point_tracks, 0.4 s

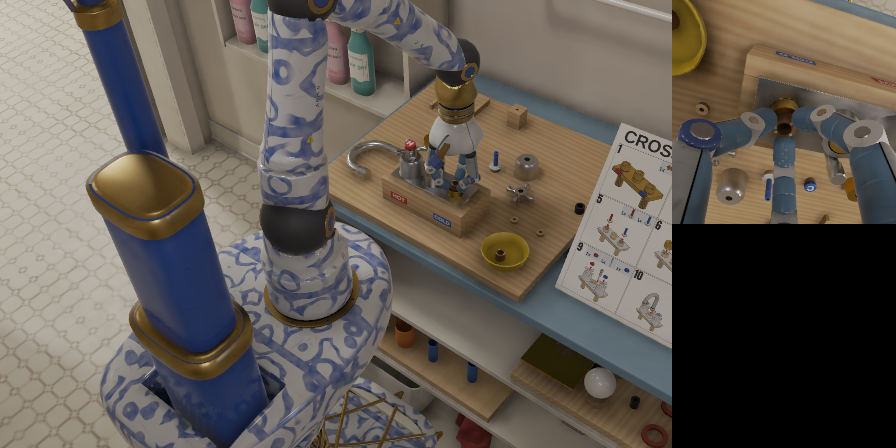R 216 -78 1397, 11 71 70, -53 -55 64, 15, tips 0 -15 146, 14 8 147, -14 8 147. Base. Camera 1799, -10 -71 -70
0: (455.2, 127.0, 1.313)
1: (461.2, 185.0, 1.386)
2: (448.9, 175.0, 1.408)
3: (0.000, -0.015, 0.146)
4: (0.014, 0.008, 0.147)
5: (-0.014, 0.008, 0.147)
base: (0.000, 0.000, 0.000)

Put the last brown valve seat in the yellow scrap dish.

0: (455.4, 124.6, 1.310)
1: (458.8, 180.7, 1.387)
2: (451.7, 175.0, 1.400)
3: (0.000, -0.009, 0.144)
4: (0.004, 0.003, 0.142)
5: (-0.005, 0.003, 0.142)
